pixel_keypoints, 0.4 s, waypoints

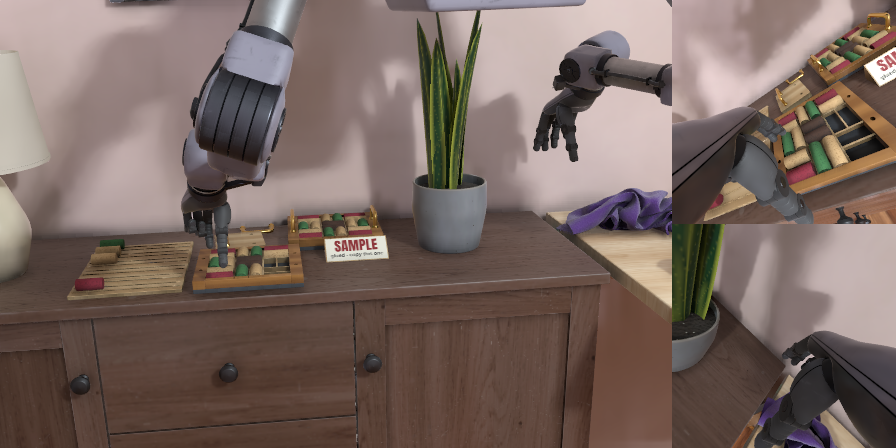R 445 -149 1508, 2 96 29, -28 -27 92, 96, tips 15 -12 123, 26 105 124, 5 106 125, -16 106 122, -40 102 103. L -208 47 1330, 3 95 30, 27 28 -92, 96, tips 15 11 123, 26 -105 125, 5 -105 126, -11 -40 66, -27 -37 59. Base. Camera 499, -3 -96 -29

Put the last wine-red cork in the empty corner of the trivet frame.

R722299500735397500703381500 L352441499360552508357527491t500484501i498516501m500517499r500500500l500500500 B500500500
